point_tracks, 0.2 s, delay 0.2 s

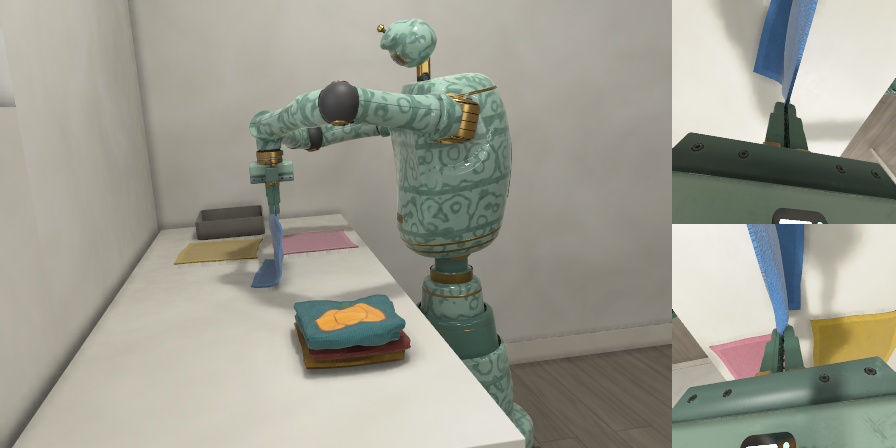R -188 -66 1701, 6 97 24, -99 9 -13, 4. L -160 -39 1504, 6 98 20, 99 -9 13, 3. Base. Camera 1282, -6 -97 -22
0: (267.9, 160.3, 1.672)
1: (275.4, 200.3, 1.703)
2: (267.3, 201.0, 1.700)
10: (269.7, 162.3, 1.479)
11: (278.0, 207.7, 1.505)
12: (269.3, 208.5, 1.502)
base: (0.000, 0.000, 0.000)

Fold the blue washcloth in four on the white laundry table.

0: (287.7, 167.6, 1.685)
1: (294.5, 207.2, 1.716)
2: (287.8, 207.8, 1.713)
10: (292.3, 170.8, 1.492)
11: (300.8, 215.6, 1.518)
12: (291.2, 216.5, 1.515)
